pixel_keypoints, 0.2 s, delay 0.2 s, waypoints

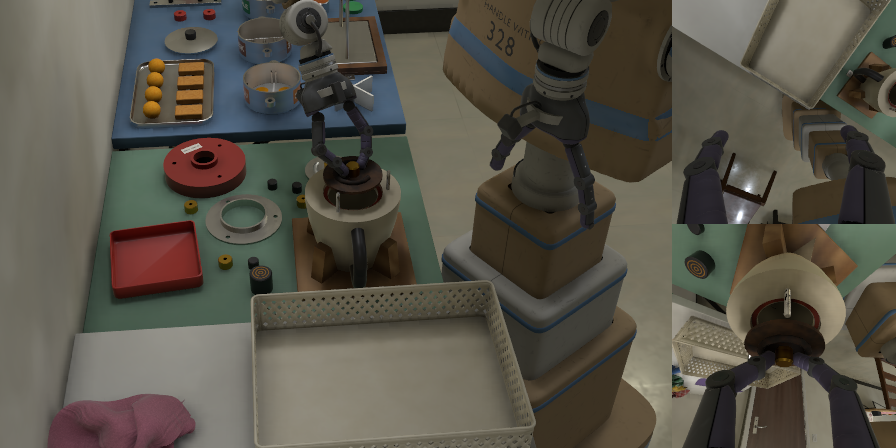R 25 -96 1497, 32 93 18, 82 -37 44, 17, tips 0 -17 146, 0 17 146. L 257 -45 1162, 0 76 65, -63 -50 59, 126, tips 0 75 146, 0 -74 147. Base. Camera 1103, 0 -76 -65

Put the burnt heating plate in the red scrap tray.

R473273485487386485498380480t500510496i500485494 L717325500660405500748489500 B500500500
